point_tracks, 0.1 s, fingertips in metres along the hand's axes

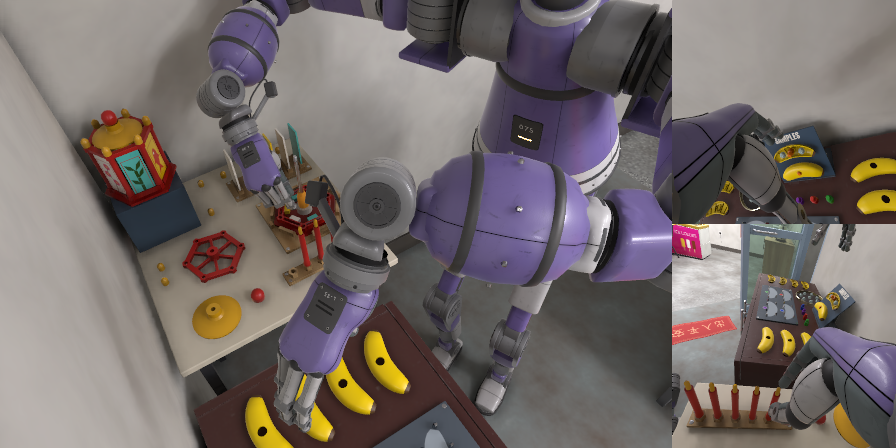R -88 -50 915, 42 55 73, 19 73 -66, 10, tips 15 29 124, 15 65 126, 6 43 73, -10 40 66. L -18 163 552, 9 66 75, 61 -63 48, 96, tips 15 12 123, 21 -106 124, 4 -106 125, -13 -107 122. Base. Camera 1632, -8 -66 -75
0: (254.8, 155.3, 0.828)
1: (287.8, 191.0, 0.925)
2: (289.9, 202.0, 0.905)
3 thumb: (0.015, 0.029, 0.124)
4 index: (0.015, 0.065, 0.126)
5 middle: (0.006, 0.043, 0.073)
6 ring: (-0.010, 0.040, 0.066)
10: (305.3, 310.0, 0.463)
11: (349.4, 328.1, 0.580)
12: (285.6, 406.3, 0.524)
13 thumb: (0.015, 0.012, 0.123)
14 index: (0.021, -0.106, 0.124)
15 middle: (0.004, -0.106, 0.125)
16 ring: (-0.013, -0.107, 0.122)
base: (0.000, 0.000, 0.000)

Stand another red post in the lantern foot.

0: (261.9, 177.7, 0.825)
1: (293.9, 210.7, 0.923)
2: (296.7, 222.2, 0.903)
4 index: (0.015, 0.064, 0.126)
10: (305.1, 310.4, 0.463)
11: (349.2, 328.3, 0.580)
12: (285.4, 406.6, 0.524)
